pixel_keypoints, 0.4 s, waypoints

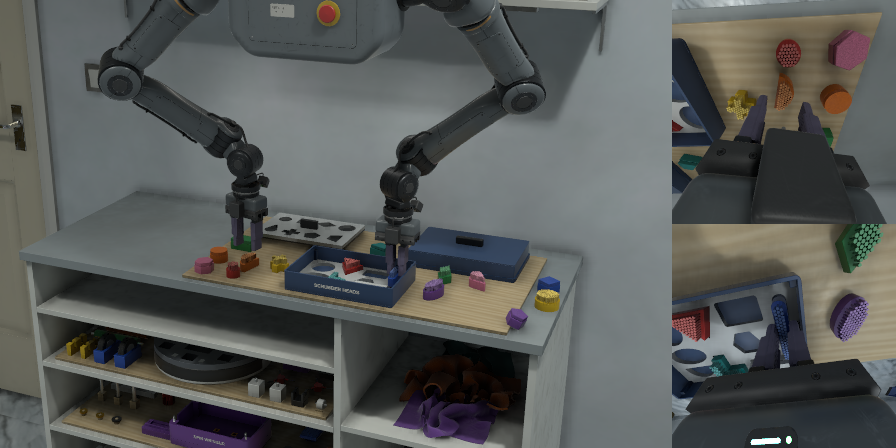R 142 105 2249, -1 94 34, 92 13 -36, 17. L -217 45 2352, -1 94 35, -82 -20 54, 47. Base. Camera 928, 1 -94 -34

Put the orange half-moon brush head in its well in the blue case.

R561495500555566499564568502 L410462501401527501422535501
